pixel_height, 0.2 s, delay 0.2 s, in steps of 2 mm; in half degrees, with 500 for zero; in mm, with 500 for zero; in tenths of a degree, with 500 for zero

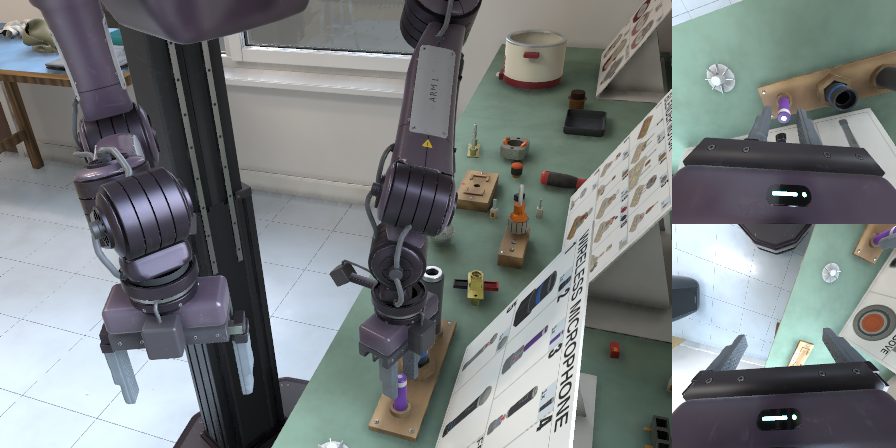R -182 481 479, 0 100 0, 100 0 5, 110. L 49 640 630, 0 100 0, 66 0 75, 36. Base. Camera 1491, -3 52 85, 100 6 0

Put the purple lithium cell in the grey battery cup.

R188383505 L399378426500500500478 B500500500
